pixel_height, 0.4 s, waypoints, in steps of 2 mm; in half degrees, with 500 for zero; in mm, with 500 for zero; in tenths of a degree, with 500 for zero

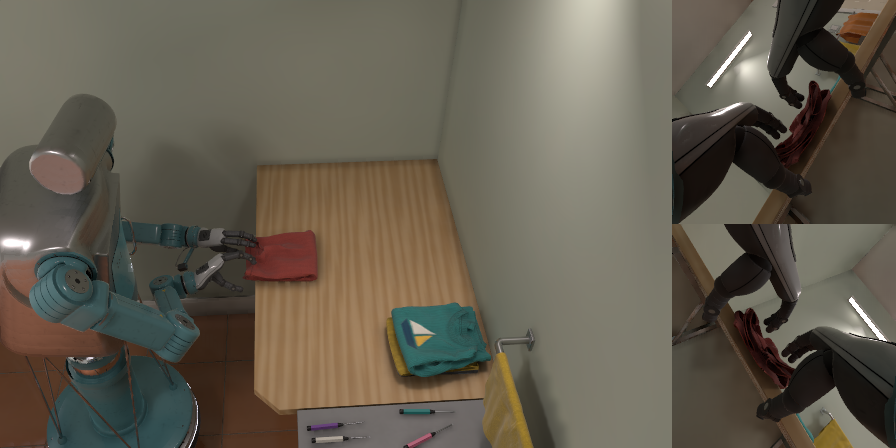R -231 1445 1246, 89 45 7, 39 -83 41, 80, tips 15 -1 124, 21 94 125, 4 94 126. L -239 1445 1346, 89 45 7, -45 83 34, 80, tips 15 1 125, 22 -94 126, 4 -93 126. Base. Camera 2220, 1 71 71, 100 -2 0

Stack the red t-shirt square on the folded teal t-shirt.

R247271393500500496499t500500500i500499500m500500500 L247243393500500497501t500500500i500500500m500500500 B500500500
